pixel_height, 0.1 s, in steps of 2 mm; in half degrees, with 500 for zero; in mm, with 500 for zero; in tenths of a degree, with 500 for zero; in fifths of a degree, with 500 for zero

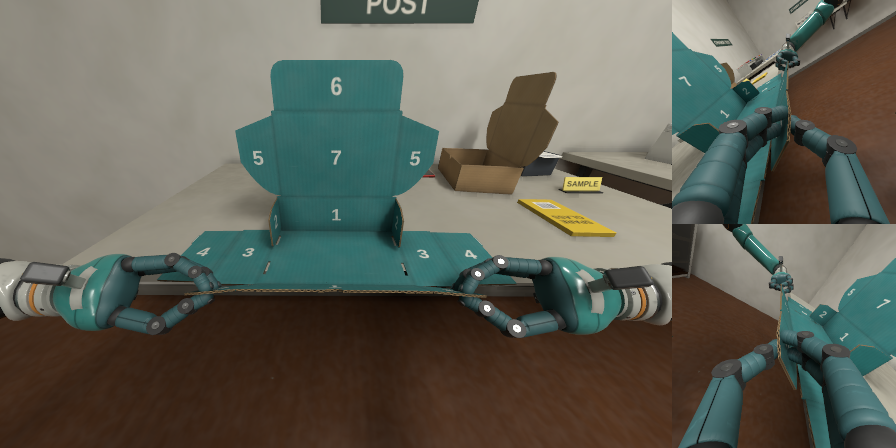R 175 225 208, -99 11 10, 2 -57 82, 0, tips 0 -8 145, 12 4 146, -12 9 147. L -174 222 210, 99 11 9, 2 57 -82, 0, tips 0 9 145, 12 -3 146, -12 -9 147. Base. Head 0 30. Camera 1059, 0 50 87, 100 0 0

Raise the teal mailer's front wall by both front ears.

R467286420468508504500t500526484i500482490m500474486 L204283421467491496500t500473483i500519489m500527485 B500500500
